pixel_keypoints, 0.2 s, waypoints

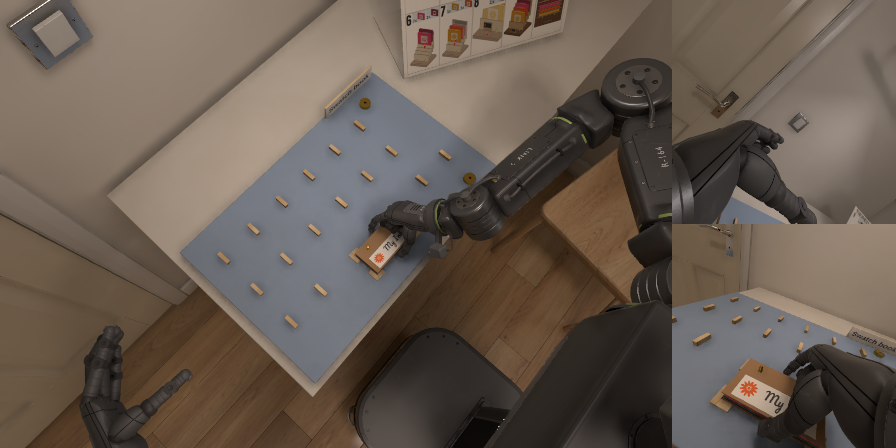R 99 31 874, -29 59 75, -74 -63 22, 42, tips 13 2 105, 13 77 105, 5 36 58, -9 35 52, -18 33 47. L -212 147 501, 46 -83 30, 89 44 -13, 81, tips 13 10 103, 18 -89 104, 3 -89 105, -11 -90 102, -24 -88 86. Camera 868, 3 -33 -94

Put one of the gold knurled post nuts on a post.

R576463490564538490537505491t500500500i500500500m500500503r500500502l500500501 L242852500348728500274663500
